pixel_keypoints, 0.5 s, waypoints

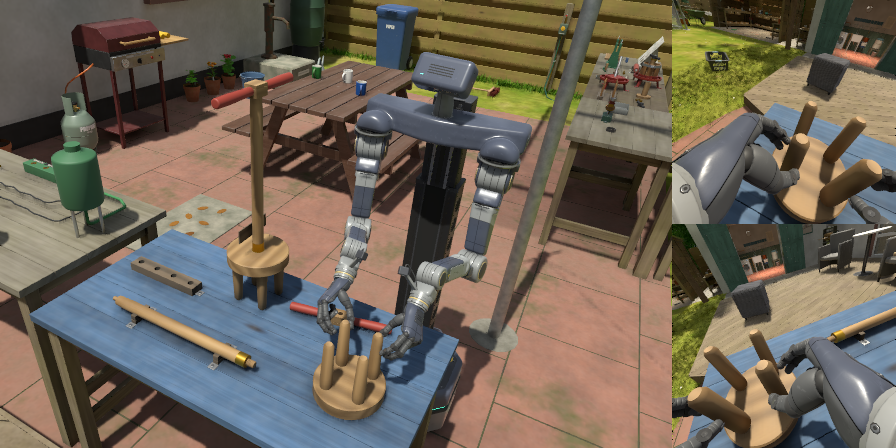R 12 285 1401, 28 93 -24, -90 16 -40, 39, tips 16 18 125, 24 72 126, 6 73 126, -10 42 57, -22 42 51. L 126 325 1356, -74 64 22, -19 -51 84, 39, tips 16 -19 125, 23 -73 126, 7 -73 126, -10 -42 57, -22 -42 51. Base. Camera 1827, 7 -86 -51

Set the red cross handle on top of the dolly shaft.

R489548552511603548483610547t500488500i500516500m500515500r500498507l501498506 L593615520553641516566672500t499513500i500485500m500485500r500502507l501503507 B500500500
